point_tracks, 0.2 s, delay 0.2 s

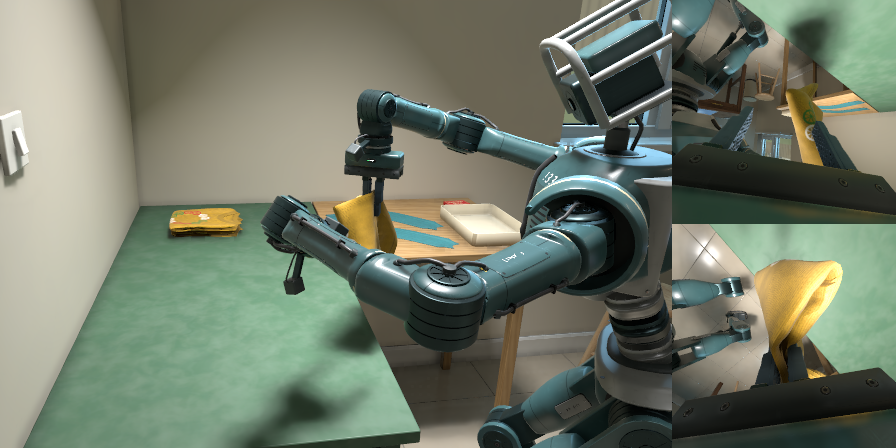R 74 -30 1151, -2 95 32, -95 -12 28, 10. L 29 72 1013, 50 37 78, -69 -37 62, 80. Base. Camera 616, 3 -94 -33
0: (373.8, 150.5, 1.112)
1: (378.3, 209.1, 1.147)
2: (364.1, 207.5, 1.155)
10: (315.5, 239.5, 0.919)
11: (331.9, 251.8, 1.044)
12: (370.9, 274.5, 0.982)
base: (0.000, 0.000, 0.000)

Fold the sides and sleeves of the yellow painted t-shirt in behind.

0: (376.2, 149.6, 1.112)
1: (380.2, 207.6, 1.150)
2: (367.0, 207.2, 1.151)
10: (311.8, 232.1, 0.936)
11: (332.5, 248.3, 1.057)
12: (375.0, 254.4, 0.993)
